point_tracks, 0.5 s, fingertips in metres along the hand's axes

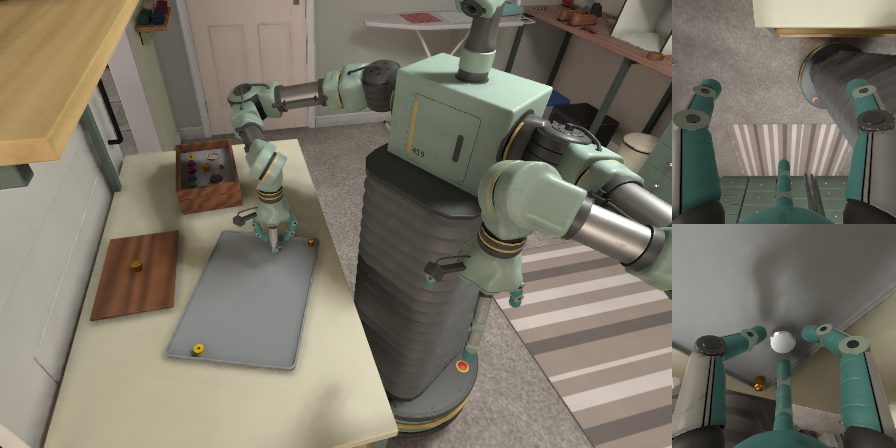R -160 46 1050, -2 75 66, -10 -66 75, 47, tips 0 -31 147, 27 16 147, -27 16 147. L 220 139 643, -3 75 66, -69 -49 53, 142, tips 0 82 147, 71 -41 147, -71 -41 147. Base. Camera 764, 3 -75 -66
0: (270.9, 205.1, 0.970)
1: (274.5, 249.3, 1.025)
2: (274.8, 231.9, 1.075)
3 thumb: (0.000, -0.031, 0.147)
4 index: (0.027, 0.016, 0.147)
5 middle: (-0.027, 0.016, 0.147)
10: (491.2, 257.7, 0.564)
11: (429.2, 280.3, 0.686)
12: (516.4, 340.9, 0.600)
13 thumb: (0.000, 0.082, 0.147)
14 index: (0.071, -0.041, 0.147)
15 middle: (-0.071, -0.041, 0.147)
base: (0.000, 0.000, 0.000)

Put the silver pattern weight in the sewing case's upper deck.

0: (270.8, 206.9, 0.973)
1: (274.4, 249.9, 1.030)
2: (274.7, 234.4, 1.075)
3 thumb: (0.000, -0.026, 0.147)
4 index: (0.023, 0.013, 0.147)
5 middle: (-0.022, 0.013, 0.147)
10: (491.2, 257.8, 0.564)
11: (429.1, 280.4, 0.686)
12: (516.4, 341.0, 0.600)
